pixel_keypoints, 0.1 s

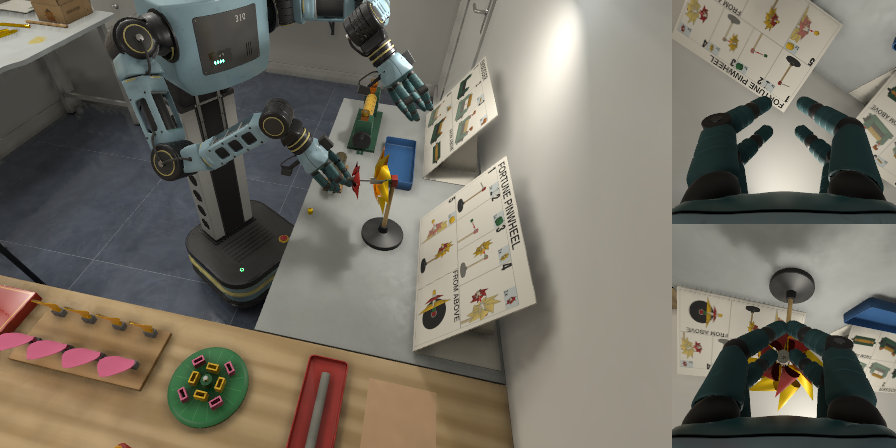R 13 -102 902, 64 57 51, -3 -65 76, 0, tips 19 -4 131, 19 9 131, -19 13 131, -19 -15 131. L 191 -262 844, 60 75 27, -7 -28 96, 25, tips 19 21 131, 19 -20 131, -19 -21 131, -19 21 131. Base. Camera 1535, 6 -69 -73

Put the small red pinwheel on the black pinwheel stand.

R474388501t500503499i500497499m500494498r500505498 L552262500i500500500m500500500r500500500 B500500500
